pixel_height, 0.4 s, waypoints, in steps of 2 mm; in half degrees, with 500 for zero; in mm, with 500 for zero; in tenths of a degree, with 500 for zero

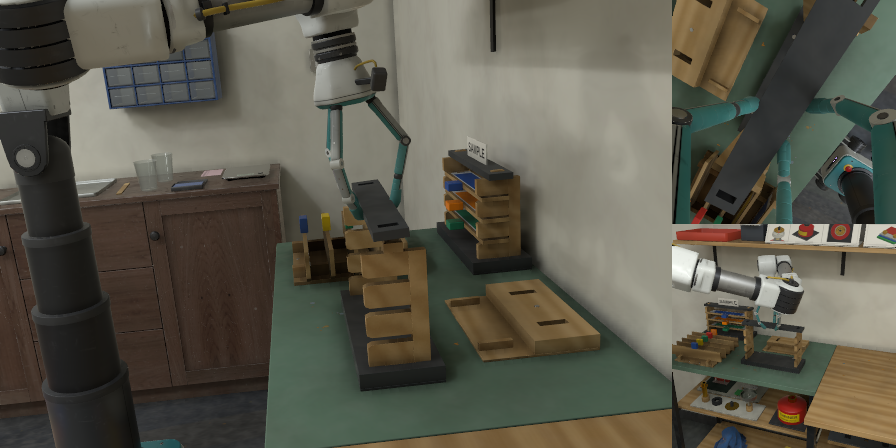R 29 210 881, 14 99 1, -99 14 -7, 52, tips 0 -35 201, 27 16 200, -27 15 199. Base. Camera 1215, -2 26 97, 100 8 0

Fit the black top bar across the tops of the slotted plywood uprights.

R369207500500499499485t500531492i488477494m511477494 B500500500
